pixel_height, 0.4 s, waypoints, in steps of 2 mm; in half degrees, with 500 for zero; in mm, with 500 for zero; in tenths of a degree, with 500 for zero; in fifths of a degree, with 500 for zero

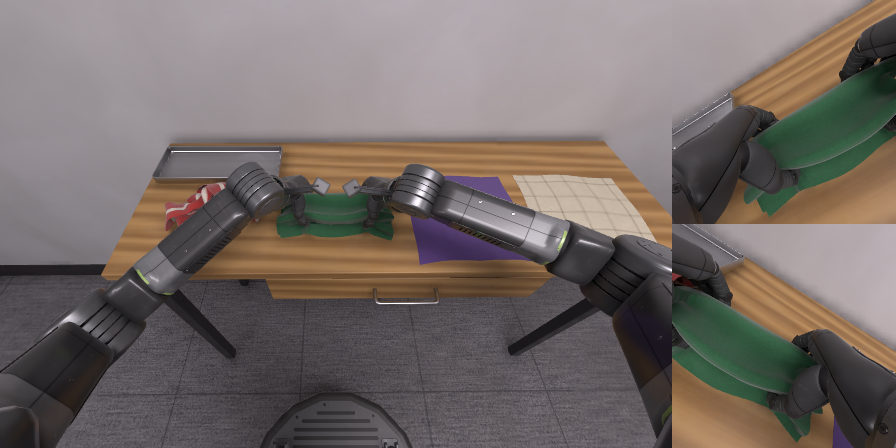R 67 532 440, -21 98 2, -7 -3 100, 47, tips 17 19 124, 21 82 125, 4 80 125, -12 78 122, -27 76 109. L -68 532 444, 21 98 2, -6 3 -100, 47, tips 16 -20 124, 21 -82 125, 4 -82 126, -13 -82 122, -28 -104 102. Base. Head 0 50. Camera 1378, 0 79 61, 100 0 0

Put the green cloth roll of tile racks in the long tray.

R365204437501501500476t499515497i500487499m500496500r500499500l500500500 L305202437501500500477t500485497i500504500m501510498r500502500l500501501 B500500500
